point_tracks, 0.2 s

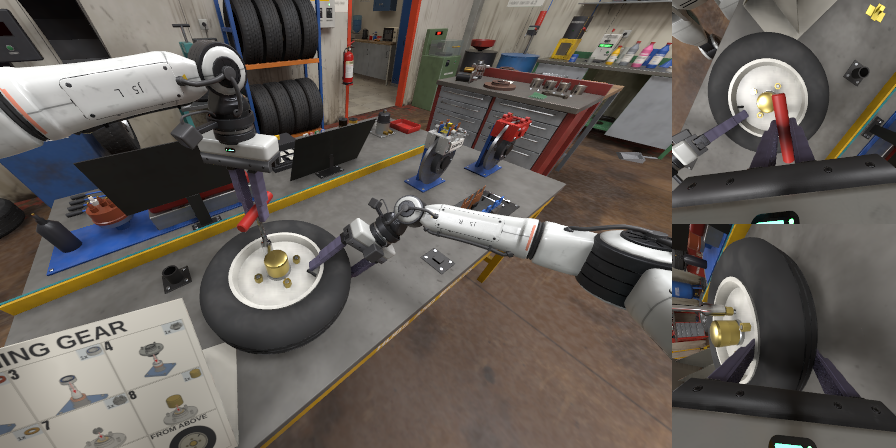R -18 124 585, -70 58 42, 71 45 54, 94. L -171 -23 484, -2 75 67, -97 -18 17, 21. Base. Head 0 43. Camera 1366, 0 -73 -68
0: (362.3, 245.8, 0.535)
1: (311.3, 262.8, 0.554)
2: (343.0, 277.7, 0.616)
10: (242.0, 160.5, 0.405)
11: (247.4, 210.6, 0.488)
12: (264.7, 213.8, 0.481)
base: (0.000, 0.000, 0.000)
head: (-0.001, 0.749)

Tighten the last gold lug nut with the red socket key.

0: (362.4, 245.9, 0.535)
1: (312.9, 263.6, 0.557)
2: (341.7, 277.1, 0.614)
10: (242.9, 163.8, 0.409)
11: (252.5, 213.7, 0.491)
12: (260.9, 215.3, 0.487)
